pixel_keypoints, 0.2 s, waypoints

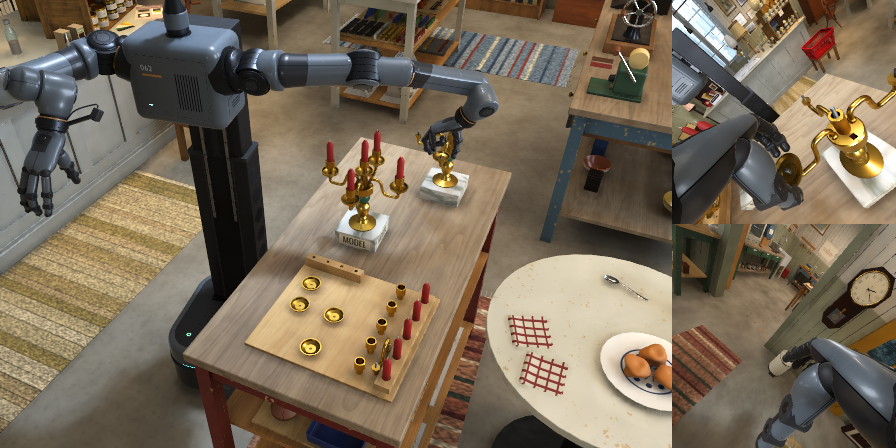R -602 -65 1315, 0 77 63, -27 61 -75, 96, tips 17 -13 122, 29 106 123, 6 107 125, -18 107 121. L 321 -220 1824, 0 80 60, 88 29 -38, 52, tips 17 -10 124, 26 -77 125, 6 -80 125, -14 -43 57. Base. Camera 1205, 0 -78 -63

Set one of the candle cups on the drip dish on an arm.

R208384500t500500500 L610325488619384488592375489t500499500i501495500m500497499r500502507
